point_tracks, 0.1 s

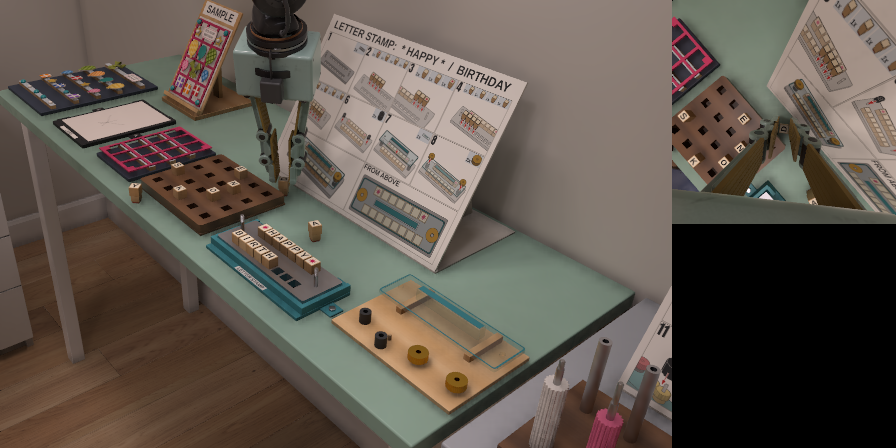R -89 -97 1244, -1 73 69, 99 11 -10, 21. Camera 615, 4 -86 -52
0: (279.9, 107.5, 1.162)
1: (271.0, 165.0, 1.246)
2: (294.8, 167.4, 1.242)

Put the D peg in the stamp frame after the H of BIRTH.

0: (280.0, 109.4, 1.163)
1: (271.4, 166.7, 1.248)
2: (295.2, 169.1, 1.243)
